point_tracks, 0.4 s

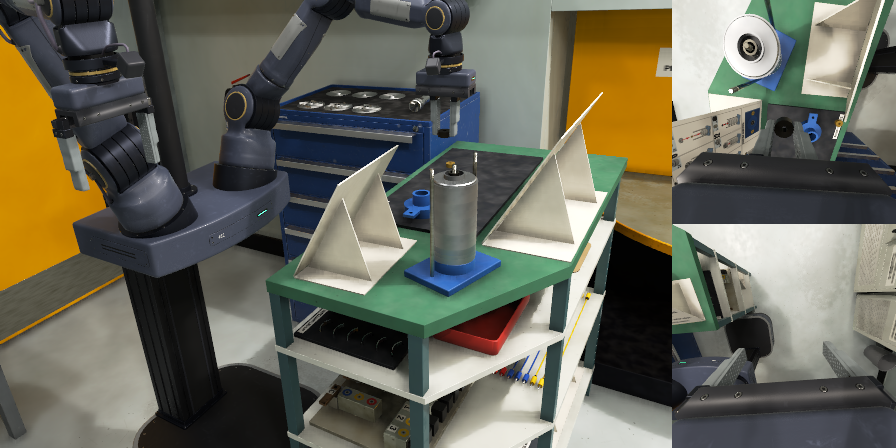R -305 -79 796, 7 91 42, -54 39 -75, 110. L 227 -197 1186, 7 90 42, -86 -16 49, 26. Base. Camera 1453, -7 -91 -42
0: (96.0, 79.4, 0.746)
1: (153.3, 152.5, 0.844)
2: (76.2, 181.6, 0.747)
10: (444.7, 69.7, 1.135)
11: (433.3, 127.4, 1.197)
12: (454.4, 129.3, 1.174)
base: (0.000, 0.000, 0.000)

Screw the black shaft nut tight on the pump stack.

0: (95.7, 79.5, 0.746)
1: (153.1, 152.7, 0.844)
2: (76.0, 181.7, 0.747)
10: (451.5, 76.3, 1.059)
11: (444.9, 139.0, 1.110)
12: (455.9, 138.3, 1.109)
